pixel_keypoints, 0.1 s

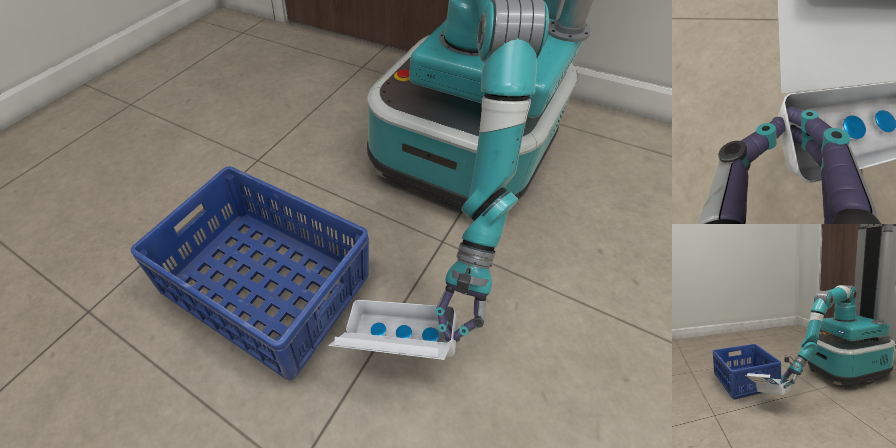R 205 188 739, -22 97 12, -90 -25 35, 0, tips 0 -5 122, 10 7 124, -10 7 123. Camera 844, -6 -65 -76

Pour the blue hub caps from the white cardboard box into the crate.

R639548471628654471613646474t500514492i500486494m500489495
